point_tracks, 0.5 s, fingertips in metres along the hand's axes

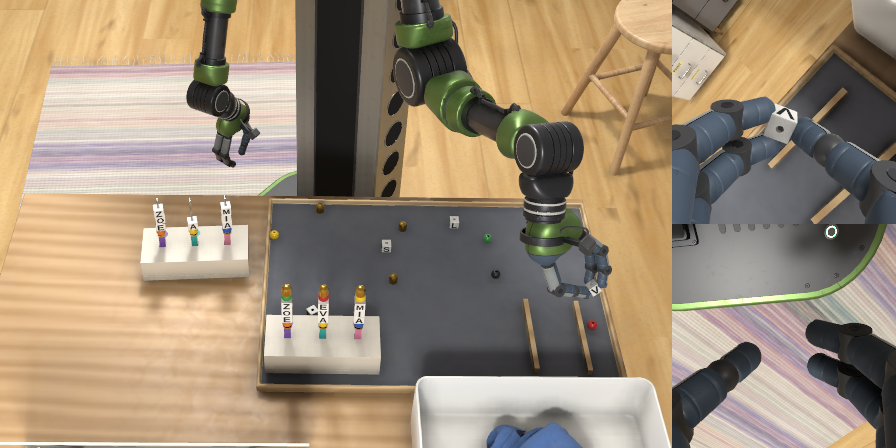R -243 -167 2338, -3 68 73, -62 56 -55, 27, tips 0 -23 145, 12 22 147, -12 22 147. L 380 91 1460, 58 66 48, -69 71 -12, 6, tips 0 12 145, 12 -14 147, -12 -9 146. Base. Camera 2102, 2 -68 -73
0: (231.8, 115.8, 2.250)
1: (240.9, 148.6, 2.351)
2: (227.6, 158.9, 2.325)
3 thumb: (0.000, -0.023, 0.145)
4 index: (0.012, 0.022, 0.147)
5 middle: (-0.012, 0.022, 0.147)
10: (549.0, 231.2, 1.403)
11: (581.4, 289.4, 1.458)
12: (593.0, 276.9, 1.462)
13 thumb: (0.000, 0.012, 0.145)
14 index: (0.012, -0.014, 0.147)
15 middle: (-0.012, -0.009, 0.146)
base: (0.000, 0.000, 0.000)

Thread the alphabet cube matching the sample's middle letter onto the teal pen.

0: (231.8, 115.8, 2.250)
1: (240.9, 148.7, 2.351)
2: (227.6, 158.9, 2.325)
3 thumb: (0.000, -0.023, 0.146)
4 index: (0.012, 0.021, 0.147)
5 middle: (-0.012, 0.021, 0.147)
10: (518.5, 238.7, 1.386)
11: (562.1, 300.9, 1.420)
12: (573.1, 292.6, 1.416)
13 thumb: (0.000, 0.005, 0.142)
14 index: (0.012, -0.003, 0.143)
15 middle: (-0.012, -0.007, 0.145)
